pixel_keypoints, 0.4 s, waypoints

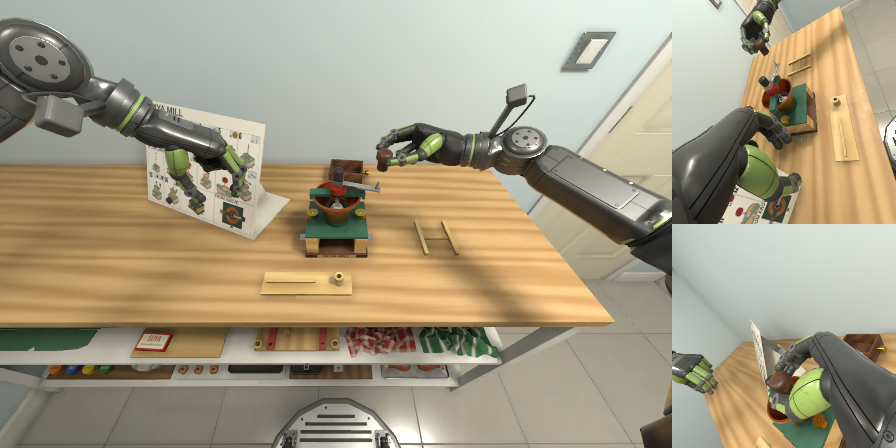R 101 -136 461, -92 39 0, -32 -74 60, 25, tips 15 27 124, 23 67 125, 6 68 125, -10 42 56, -22 42 51. L -207 -56 410, -1 71 70, -91 29 -30, 40, tips 15 -19 124, 24 -74 125, 7 -74 125, -10 -40 66, -21 -39 60. Base. Head 0 46. Camera 499, 0 -70 -72

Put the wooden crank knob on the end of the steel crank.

R599384562551422550544409529t502516495i499492498m500492497r500500500l501499501 L351347501365457503398445499t500501500i500500500m500500500r500500499l500500499 B500500500 E500500
